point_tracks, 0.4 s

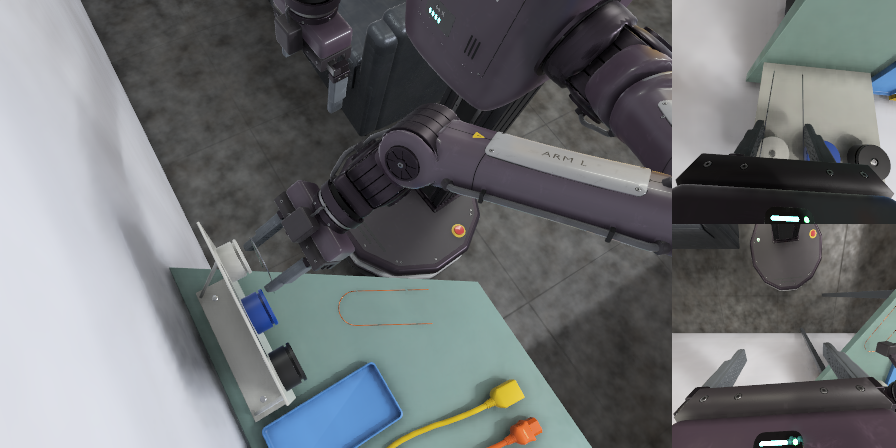R -36 -219 618, -6 35 93, 57 78 -26, 110. L -100 55 587, -75 56 35, 49 83 -27, 56. Base. Camera 1577, 6 -36 -93
0: (311.0, 5.4, 0.506)
1: (286.5, 44.2, 0.635)
2: (335.7, 105.0, 0.601)
10: (327.2, 213.7, 0.545)
11: (275.8, 286.4, 0.576)
12: (251.4, 240.0, 0.597)
base: (0.000, 0.000, 0.000)

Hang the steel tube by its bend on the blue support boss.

0: (311.6, 5.8, 0.506)
1: (286.8, 44.5, 0.635)
2: (336.2, 105.4, 0.601)
10: (344.5, 242.0, 0.533)
11: (291.0, 314.7, 0.564)
12: (265.7, 266.4, 0.585)
